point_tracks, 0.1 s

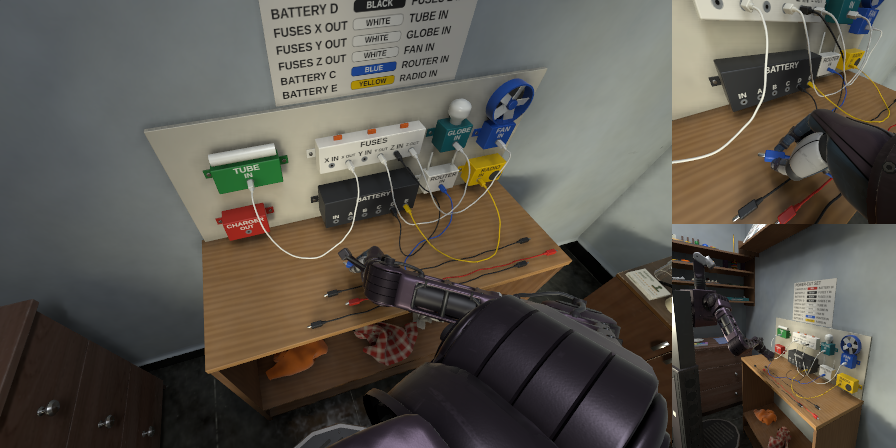R 45 97 715, -50 34 80, 58 -55 59, 1, tips 11 29 104, 16 48 106, 5 38 53, -8 35 48, -18 35 43. Base. Head -37 50. Camera 1500, 0 -64 -77
0: (386.5, 250.9, 0.619)
1: (351.8, 267.3, 0.709)
2: (356.6, 261.6, 0.721)
3: (0.011, 0.029, 0.104)
4: (0.016, 0.048, 0.106)
5: (0.005, 0.038, 0.053)
6: (-0.008, 0.035, 0.048)
7: (-0.018, 0.035, 0.043)
base: (0.000, 0.000, 0.000)
head: (-0.648, 0.880)

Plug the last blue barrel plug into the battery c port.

0: (410.5, 245.1, 0.622)
1: (374.3, 257.4, 0.719)
2: (380.0, 253.5, 0.729)
3: (0.014, 0.042, 0.100)
4: (0.016, 0.034, 0.101)
5: (0.005, 0.037, 0.053)
6: (-0.008, 0.036, 0.047)
7: (-0.018, 0.034, 0.044)
